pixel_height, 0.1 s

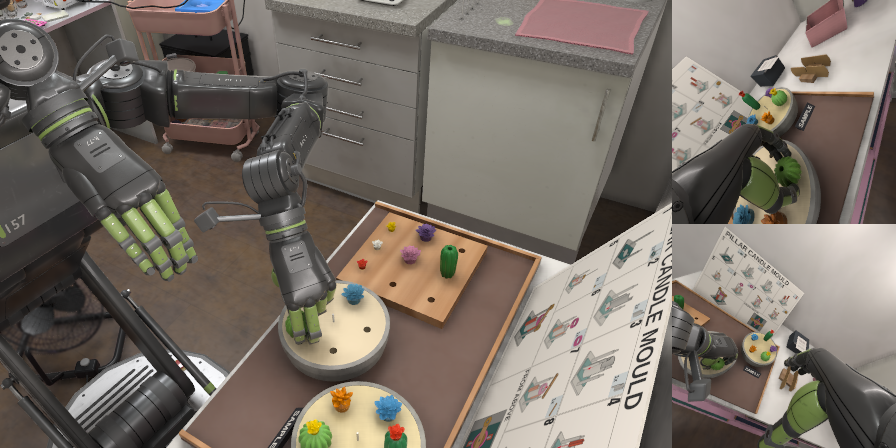R -236 426 473, 0 100 0, 79 0 -61, 96, tips 15 -12 123, 21 106 124, 4 106 125, -13 107 122, -28 104 102. L -93 661 528, -1 100 0, -39 0 92, 37, tips 14 -19 124, 24 -71 125, 7 -72 124, -10 -43 56, -22 -42 51. Camera 738, -4 66 75, 100 6 0

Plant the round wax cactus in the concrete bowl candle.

R150235312500500500500 L298318087500500500507t500504500i500495500m500495500r500500500l501501501
